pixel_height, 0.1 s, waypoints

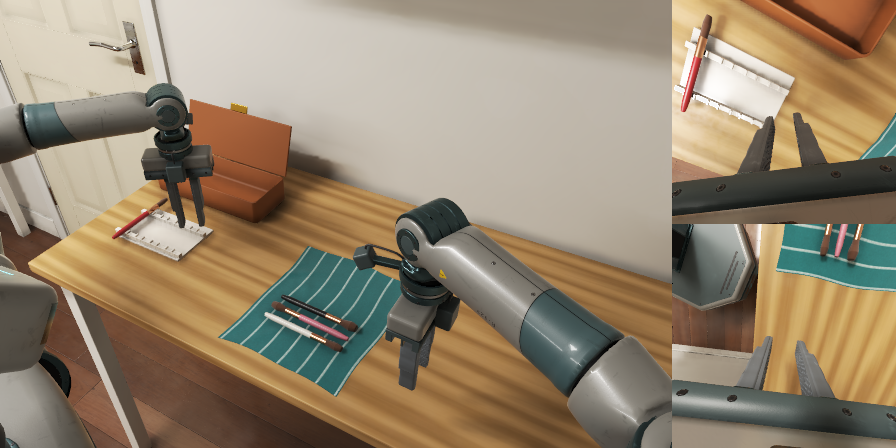R 111 665 502, 0 100 0, 51 0 86, 36. L -312 697 912, 1 100 0, 100 -1 9, 29. Base. Camera 778, 0 61 79, 100 1 0

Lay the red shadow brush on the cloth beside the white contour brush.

R413368113500502499500 L178213082501515501500 B500500500
